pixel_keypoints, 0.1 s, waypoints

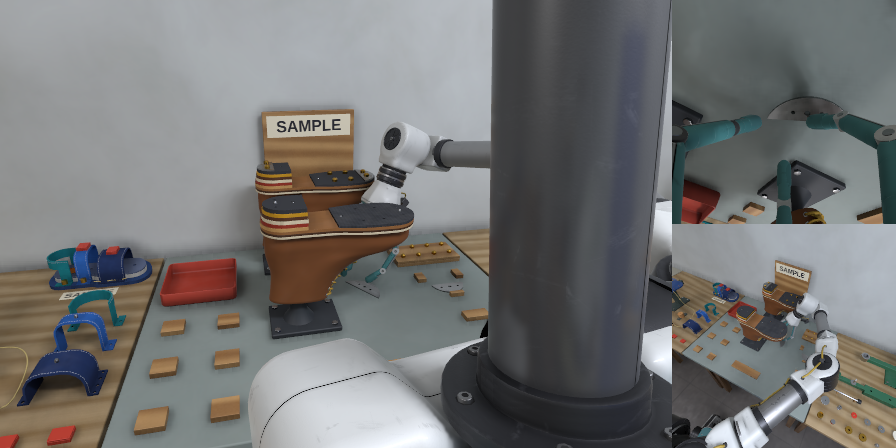R 40 103 932, -35 92 16, 28 26 -92, 54, tips 0 -33 200, 29 16 200, -29 17 200. Base. Camera 485, 0 -93 -38

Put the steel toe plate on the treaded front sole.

R535503504510569507521589500i500500500m500500500 B500500500
